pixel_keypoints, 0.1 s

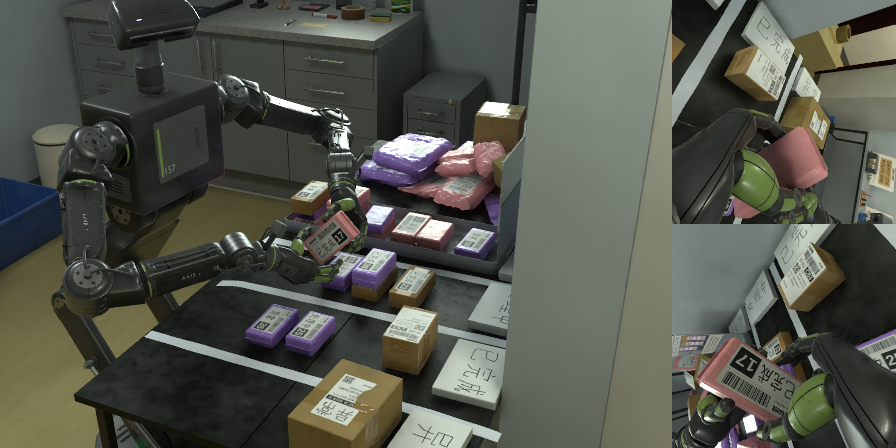R -32 53 1808, 45 -39 80, 66 75 0, 82, tips 15 -1 125, 23 96 126, 6 96 125, -10 40 66, -21 39 59. L 5 16 1802, -43 41 -80, -66 -75 -3, 60, tips 15 -11 125, 24 -85 125, 6 -86 125, -10 -43 56, -22 -41 51. Base. Camera 1073, -2 -89 -45

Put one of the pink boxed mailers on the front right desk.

R462564509474505508502554508t500505500i500496500m500495500r500500500l501500500 L524477500491492500511526500t503466493i499518498m499517496r500500500l501501501 B500500500
